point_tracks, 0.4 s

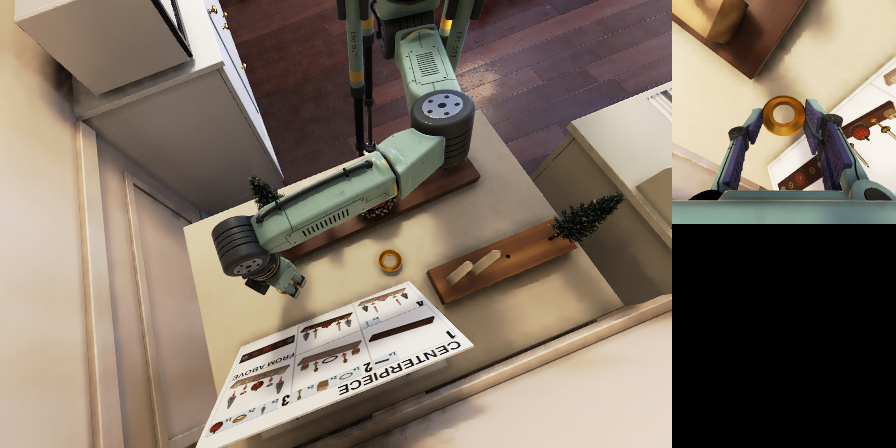R -111 124 685, 12 37 92, 87 40 -28, 52. Base. Camera 754, -12 -36 -93
0: (266.9, 266.1, 0.574)
1: (270.9, 272.2, 0.695)
2: (298.2, 287.2, 0.675)
base: (0.000, 0.000, 0.000)

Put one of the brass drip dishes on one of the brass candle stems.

0: (287.1, 223.2, 0.529)
1: (289.4, 238.0, 0.648)
2: (315.7, 251.2, 0.631)
